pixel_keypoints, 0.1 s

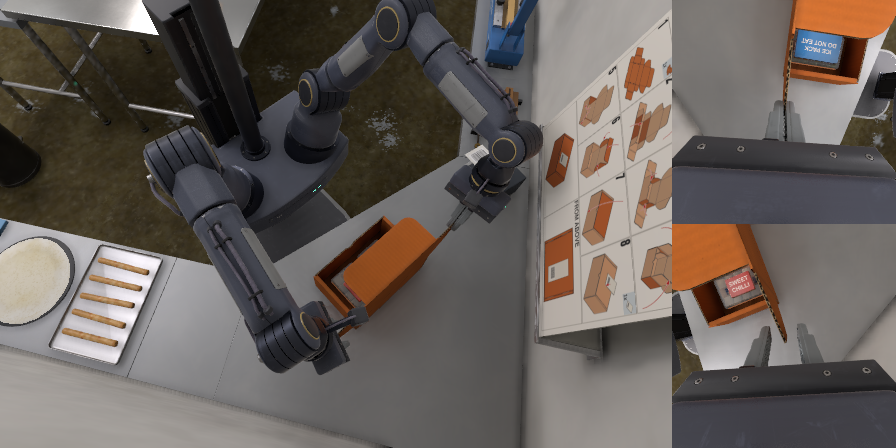R 5 212 741, 31 23 92, 44 83 -36, 32. L 254 -2 832, -23 60 77, -71 -64 29, 2. Base. Camera 948, -2 -41 -91

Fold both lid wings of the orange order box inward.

R479667500500656493503670508 L646441500614493499620501501 B500500500
